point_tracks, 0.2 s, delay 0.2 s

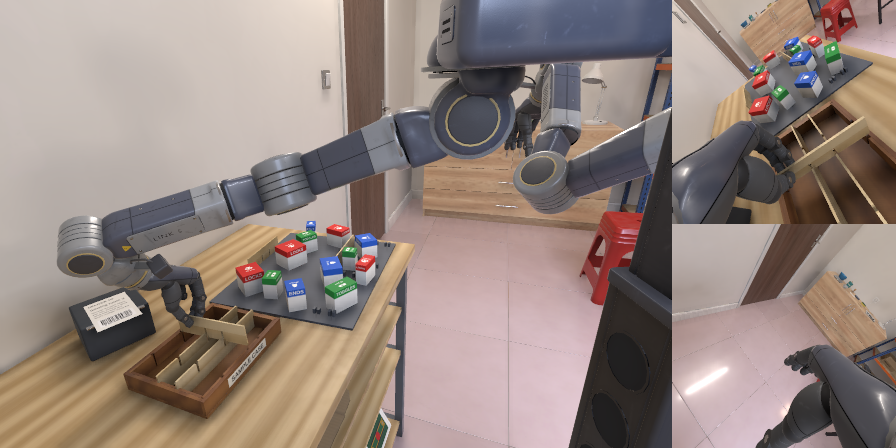R 473 -193 969, 5 93 37, 2 -37 93, 96, tips 15 -12 123, 21 106 124, 4 106 125, -13 107 122, -28 104 102. L -269 175 698, 13 91 39, -40 40 -82, 0, tips 15 -39 124, 24 -53 125, 6 -53 125, -10 -42 56, -22 -42 51. Base. Camera 1259, -5 -93 -37
0: (523.7, 99.8, 0.925)
1: (527.8, 152.7, 0.915)
2: (508.4, 144.5, 1.023)
3: (0.015, -0.012, 0.123)
4: (0.021, 0.106, 0.124)
5: (0.004, 0.106, 0.125)
6: (-0.013, 0.107, 0.122)
7: (-0.028, 0.104, 0.102)
10: (171.3, 260.7, 0.652)
11: (186.7, 320.3, 0.690)
12: (194.4, 313.7, 0.707)
13: (0.015, -0.039, 0.124)
14: (0.024, -0.053, 0.125)
15: (0.006, -0.053, 0.125)
16: (-0.010, -0.042, 0.056)
17: (-0.022, -0.042, 0.051)
base: (0.000, 0.000, 0.000)

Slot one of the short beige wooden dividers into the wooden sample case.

0: (523.7, 99.8, 0.925)
1: (527.8, 152.8, 0.915)
2: (508.4, 144.5, 1.023)
10: (170.8, 263.5, 0.655)
11: (186.2, 322.7, 0.693)
12: (193.8, 316.1, 0.709)
13: (0.016, -0.048, 0.121)
14: (0.023, -0.049, 0.123)
15: (0.006, -0.049, 0.123)
16: (-0.011, -0.043, 0.056)
